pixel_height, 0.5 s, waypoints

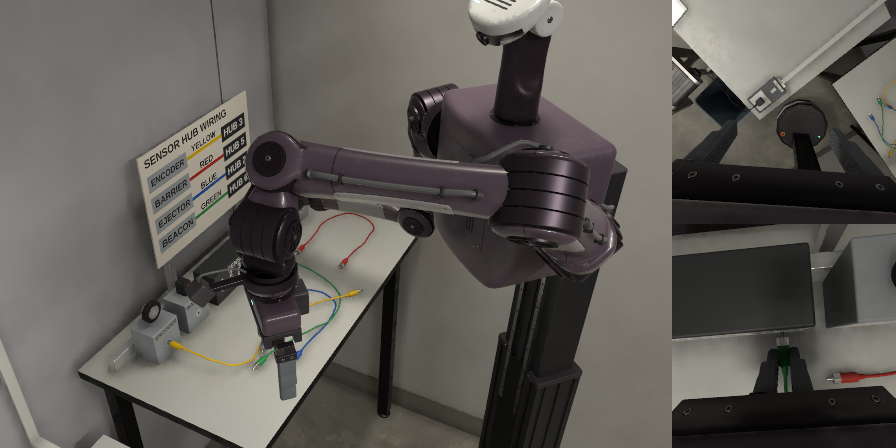R -178 1097 1466, -30 94 16, 46 0 89, 13. L -81 646 624, 0 100 0, -32 0 95, 110. Base. Camera 1146, 0 57 82, 100 0 0

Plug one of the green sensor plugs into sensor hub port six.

R267247050500499500487 L275357500500500500500 B500500500
